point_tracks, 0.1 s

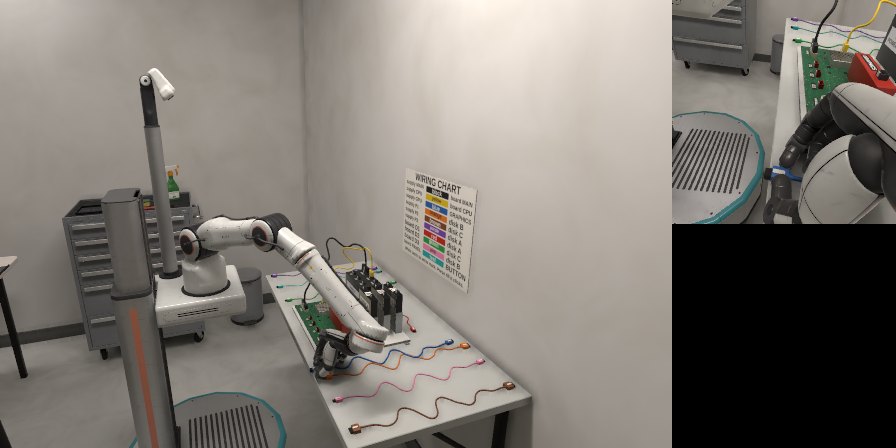R -62 454 1296, -47 84 29, -10 -37 92, 1, tips 25 49 155, 26 81 157, 9 62 98, -14 57 88, -30 56 79. Base. Camera 814, -1 -96 -29
0: (333.0, 339.5, 1.262)
1: (315.2, 370.9, 1.287)
2: (314.8, 366.3, 1.306)
3: (0.025, 0.049, 0.155)
4: (0.026, 0.081, 0.157)
5: (0.009, 0.062, 0.098)
6: (-0.014, 0.057, 0.088)
7: (-0.030, 0.056, 0.079)
base: (0.000, 0.000, 0.000)

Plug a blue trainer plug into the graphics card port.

0: (333.0, 339.5, 1.262)
1: (315.1, 370.9, 1.287)
2: (314.8, 366.4, 1.305)
3: (0.026, 0.059, 0.150)
4: (0.028, 0.070, 0.151)
5: (0.009, 0.062, 0.094)
6: (-0.014, 0.058, 0.084)
7: (-0.029, 0.057, 0.076)
